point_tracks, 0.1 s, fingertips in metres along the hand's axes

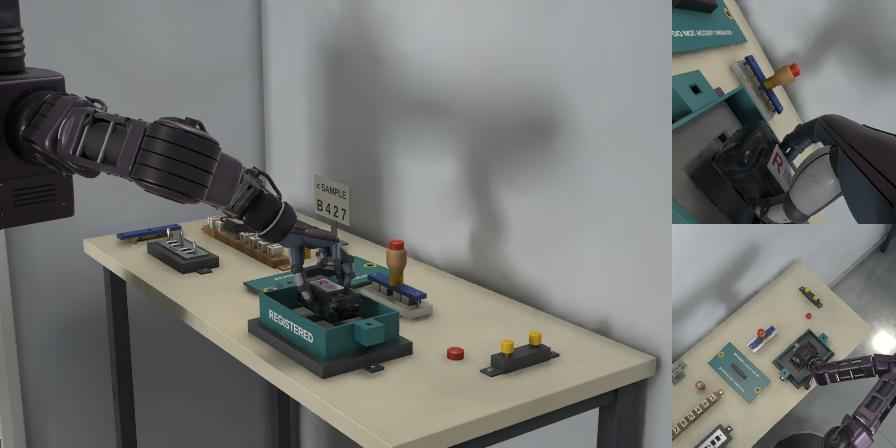R -15 96 1507, 30 95 7, 80 -29 52, 51, tips 13 8 105, 20 71 106, 5 71 105, -9 35 47, -18 35 43. Base. Camera 585, -1 -96 -27
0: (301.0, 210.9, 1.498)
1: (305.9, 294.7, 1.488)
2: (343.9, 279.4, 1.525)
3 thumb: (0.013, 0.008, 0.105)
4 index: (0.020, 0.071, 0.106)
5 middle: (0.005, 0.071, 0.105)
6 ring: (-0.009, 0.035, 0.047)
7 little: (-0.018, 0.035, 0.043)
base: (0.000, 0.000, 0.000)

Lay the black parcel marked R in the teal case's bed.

0: (301.8, 211.2, 1.498)
1: (310.6, 293.4, 1.492)
2: (340.9, 281.3, 1.521)
3 thumb: (0.014, 0.024, 0.103)
4 index: (0.019, 0.064, 0.105)
5 middle: (0.005, 0.063, 0.104)
